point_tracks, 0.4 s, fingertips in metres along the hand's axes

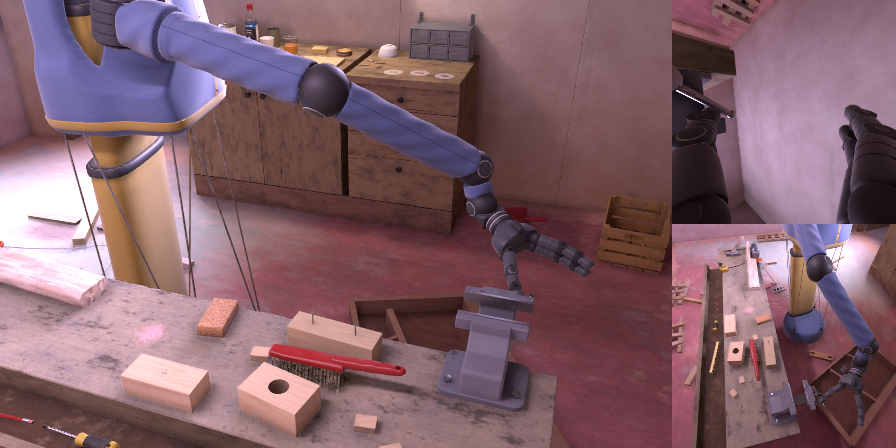R 484 124 1403, 45 66 -61, 89 -33 30, 152, tips 0 -96 175, 15 90 178, -15 90 178. Camera 1775, -3 -87 -49
0: (517.2, 242.4, 1.475)
1: (519.9, 292.7, 1.376)
2: (580.5, 264.9, 1.429)
3 thumb: (0.000, -0.096, 0.175)
4 index: (0.015, 0.090, 0.178)
5 middle: (-0.015, 0.090, 0.178)

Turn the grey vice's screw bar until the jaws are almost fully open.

0: (518.4, 264.7, 1.501)
1: (522.4, 316.0, 1.402)
2: (581.0, 286.6, 1.456)
3 thumb: (0.000, -0.089, 0.178)
